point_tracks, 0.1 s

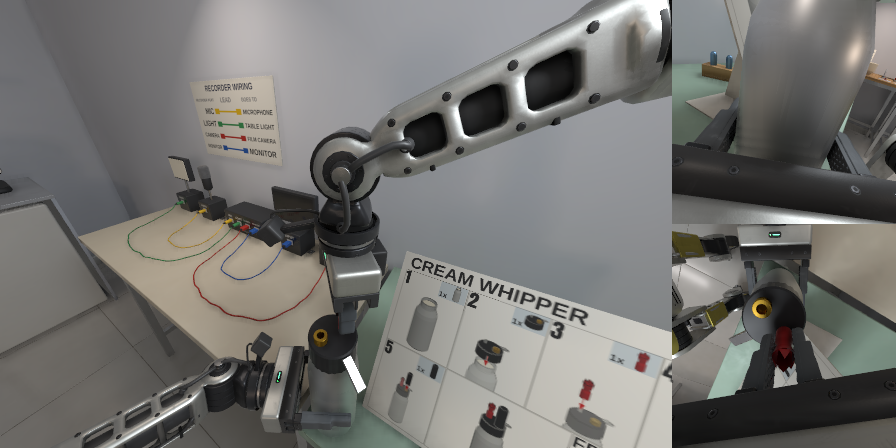R 12 127 310, 0 88 47, -16 -46 87, 19. L 12 275 377, 100 1 -4, -4 47 -88, 78. Base. Camera 499, 0 -88 -47
0: (345.3, 241.5, 0.254)
1: (346.4, 326.9, 0.293)
2: (340.8, 303.5, 0.327)
10: (271.9, 383.6, 0.382)
11: (342.1, 422.5, 0.334)
12: (342.6, 357.2, 0.420)
base: (0.000, 0.000, 0.000)

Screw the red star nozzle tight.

0: (345.3, 241.3, 0.254)
1: (347.4, 331.5, 0.287)
2: (340.1, 299.7, 0.334)
10: (271.7, 384.1, 0.381)
11: (342.4, 418.3, 0.338)
12: (342.4, 359.8, 0.416)
